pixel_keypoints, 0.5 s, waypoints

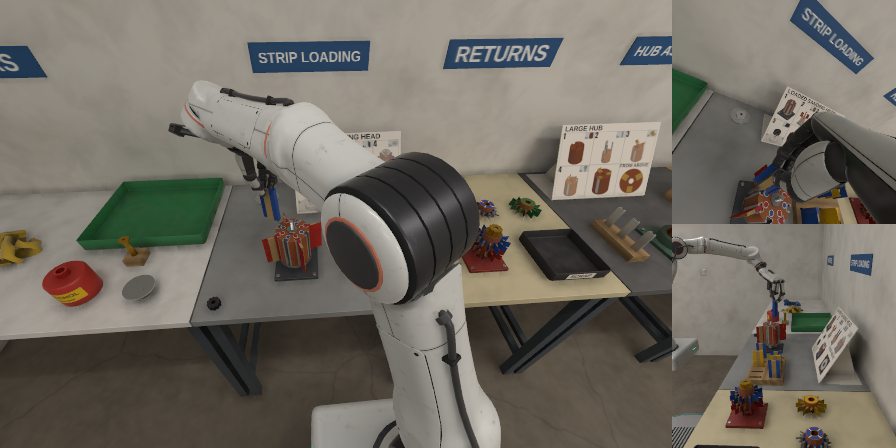R -195 -99 760, -1 72 69, 30 -66 69, 2, tips 21 54 176, 33 78 178, 9 78 177, -14 61 79, -31 60 72. Base. Camera 756, 0 -72 -69

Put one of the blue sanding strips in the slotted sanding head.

R419395521425455522428451515t503532487i497483493m499485492r500500500l501500500 B500500500
